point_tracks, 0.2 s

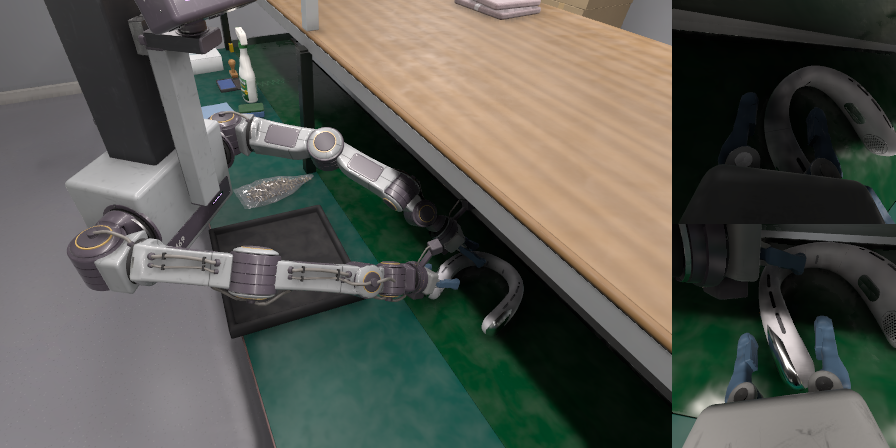R 238 120 947, 74 5 67, 62 35 -70, 64. L 339 71 1004, 80 54 24, -7 49 -87, 55. Base. Camera 757, 0 -75 -66
0: (406.6, 277.2, 0.866)
1: (424.8, 267.6, 0.977)
2: (454.0, 283.8, 0.918)
10: (437.9, 225.7, 0.975)
11: (478.2, 261.2, 0.971)
12: (471.2, 244.1, 1.036)
base: (0.000, 0.000, 0.000)

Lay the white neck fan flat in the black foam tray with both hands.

0: (407.2, 278.4, 0.869)
1: (425.6, 268.7, 0.979)
2: (454.6, 284.9, 0.920)
10: (438.2, 227.2, 0.976)
11: (478.6, 262.6, 0.972)
12: (471.6, 245.5, 1.037)
